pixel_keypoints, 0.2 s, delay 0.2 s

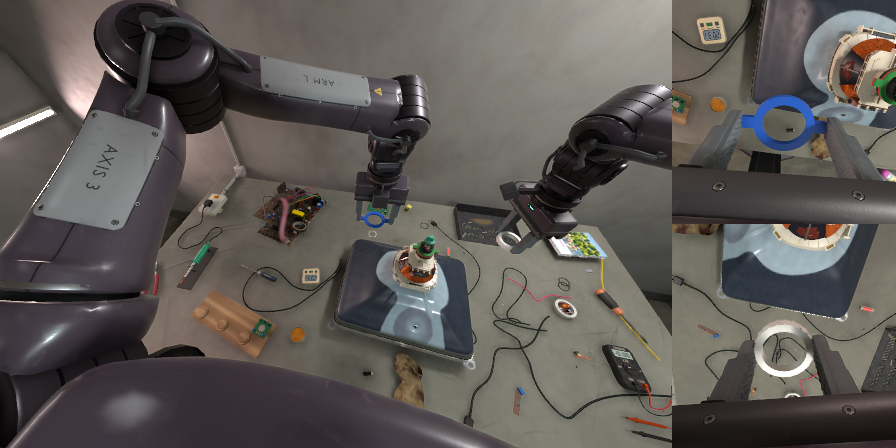R 407 34 520, 1 64 77, -2 -77 64, 48. L 99 -17 565, 0 64 77, 99 11 -10, 71. Base. Head 15 50. Camera 915, -1 -64 -77

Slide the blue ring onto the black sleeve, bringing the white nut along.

R709465501679536505666505497 L544432502553490502521485501 B485448449
